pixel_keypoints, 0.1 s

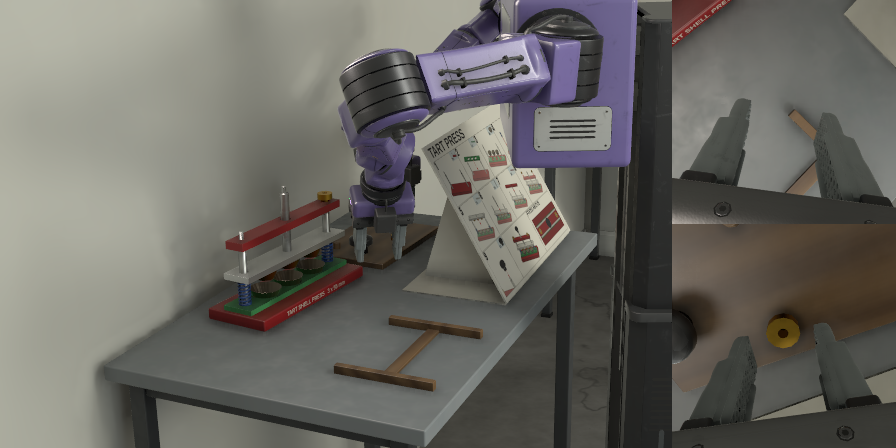R 122 -9 2198, 4 95 31, 66 -26 71, 46. L 68 41 1799, -2 74 68, 99 -7 12, 50. Base. Camera 723, -4 -95 -30

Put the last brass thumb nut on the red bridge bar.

R559420503 L545453500
